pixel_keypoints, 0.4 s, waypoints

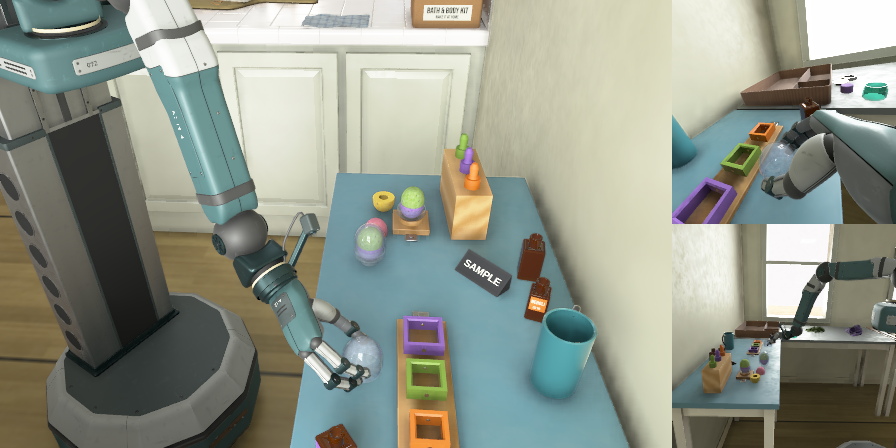R 31 178 739, 80 52 31, -7 58 -81, 46, tips 15 14 124, 21 75 125, 4 76 125. Camera 617, -2 -82 -57

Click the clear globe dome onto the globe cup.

R467537529535578529538615547t501520496i499487497m500492498
